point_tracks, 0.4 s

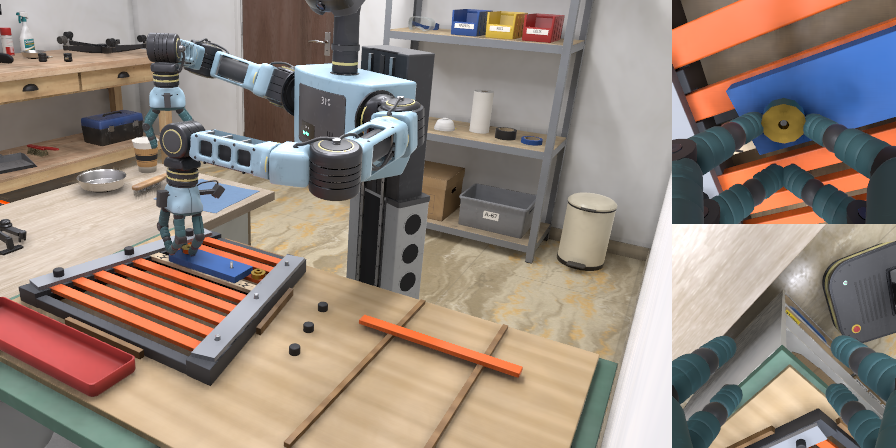R -407 -204 1486, -4 93 38, 97 -6 25, 60, tips 19 -38 131, 19 38 131, -19 37 131, -19 -38 131. L -312 48 1209, -12 94 32, 63 32 -70, 21, tips 18 18 129, 19 -19 131, -19 -5 125, -19 5 126. Base. Camera 587, 4 -92 -38
0: (165.9, 90.5, 1.441)
1: (152.2, 140.2, 1.476)
2: (185.8, 139.3, 1.496)
3: (0.019, -0.038, 0.131)
4: (0.019, 0.038, 0.131)
5: (-0.019, 0.037, 0.131)
6: (-0.019, -0.038, 0.131)
10: (181.0, 189.5, 1.171)
11: (183.5, 250.7, 1.195)
12: (174.1, 243.5, 1.224)
13: (0.018, 0.018, 0.129)
14: (0.019, -0.019, 0.131)
15: (-0.019, -0.005, 0.125)
16: (-0.019, 0.005, 0.126)
base: (0.000, 0.000, 0.000)

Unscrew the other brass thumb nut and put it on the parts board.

0: (166.4, 90.3, 1.441)
1: (152.6, 139.9, 1.477)
2: (186.3, 139.2, 1.497)
4: (0.019, 0.038, 0.132)
5: (-0.019, 0.038, 0.131)
10: (182.1, 186.8, 1.174)
11: (177.0, 247.9, 1.196)
12: (181.9, 238.0, 1.241)
13: (0.018, 0.022, 0.129)
14: (0.019, -0.022, 0.131)
15: (-0.019, -0.010, 0.126)
16: (-0.019, 0.009, 0.126)
